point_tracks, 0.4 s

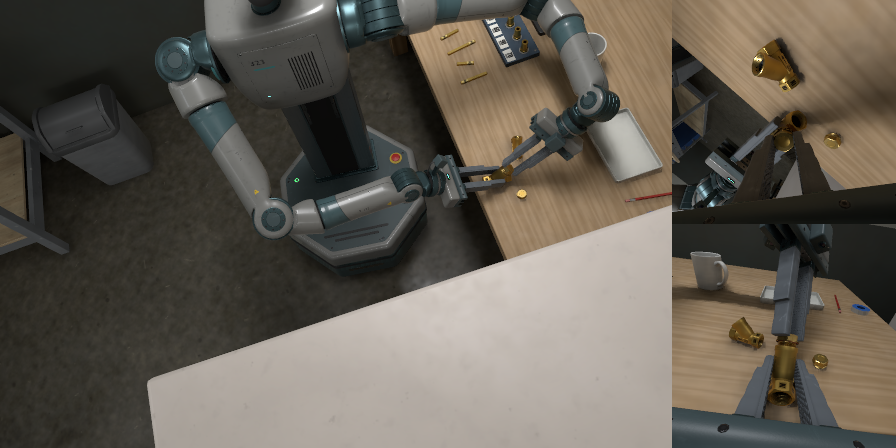R 421 -125 1521, 95 -11 29, 23 88 -41, 29. L 452 -149 1485, -53 47 71, 78 59 20, 26. Camera 1446, -20 -37 -91
0: (454.8, 179.6, 1.486)
1: (492.4, 167.6, 1.531)
2: (498.8, 183.5, 1.511)
10: (548.5, 138.2, 1.400)
11: (517.8, 170.4, 1.489)
12: (504.9, 159.5, 1.480)

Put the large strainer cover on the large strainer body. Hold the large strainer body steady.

0: (454.8, 179.7, 1.487)
1: (494.3, 172.4, 1.525)
2: (496.9, 178.9, 1.517)
10: (547.6, 138.5, 1.402)
11: (513.2, 168.3, 1.486)
12: (508.1, 162.4, 1.487)
